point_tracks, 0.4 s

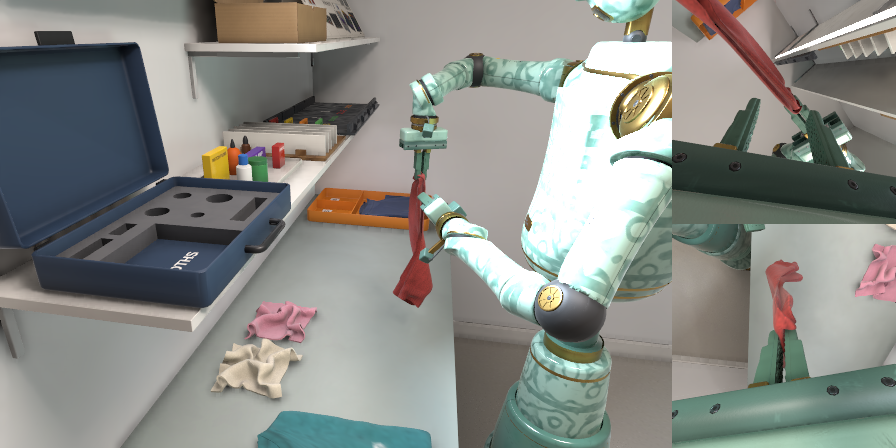R 221 -128 1221, 0 93 38, -99 6 -16, 5. L 227 -43 1131, -16 -38 91, -63 -68 -39, 51. Base. Camera 1606, 0 -92 -38
0: (422.8, 128.0, 1.176)
1: (424.1, 173.9, 1.223)
2: (414.9, 174.4, 1.219)
10: (448.0, 223.8, 1.021)
11: (420.8, 194.8, 1.117)
12: (436.9, 215.1, 1.145)
base: (0.000, 0.000, 0.000)

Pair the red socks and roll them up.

0: (422.7, 130.5, 1.169)
1: (423.8, 176.6, 1.215)
2: (414.9, 177.0, 1.212)
10: (447.8, 223.6, 1.022)
11: (430.8, 190.9, 1.118)
12: (427.0, 218.7, 1.144)
